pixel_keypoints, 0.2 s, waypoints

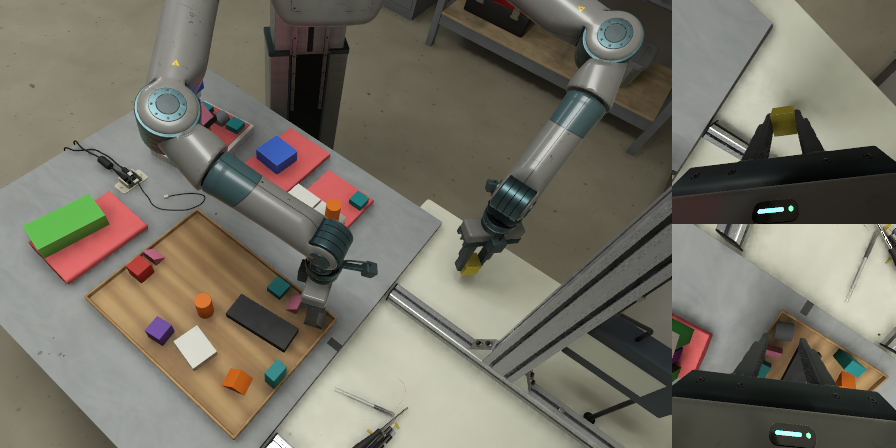R -43 178 1016, -11 55 82, -26 79 -56, 55. L 321 95 1132, -10 56 82, 98 -8 18, 38. Base. Camera 1015, 11 -56 -82

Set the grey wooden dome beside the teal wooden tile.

R484586509484601508475647508 L649517500635557497627558503 B500500500
